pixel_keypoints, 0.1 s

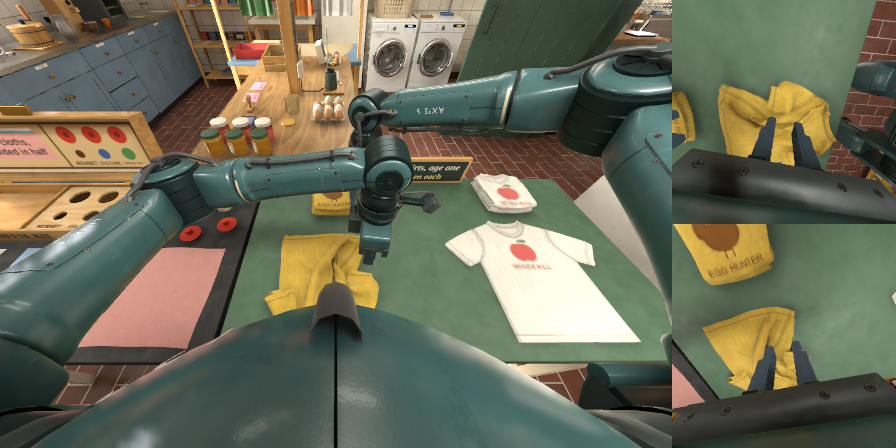R 58 -54 545, -1 71 70, 100 0 1, 24. L 67 58 456, 0 65 76, -14 76 -64, 24. Base. Head 0 50. Camera 551, 0 -64 -77

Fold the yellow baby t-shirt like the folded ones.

R528398499 L540480499 B500500500
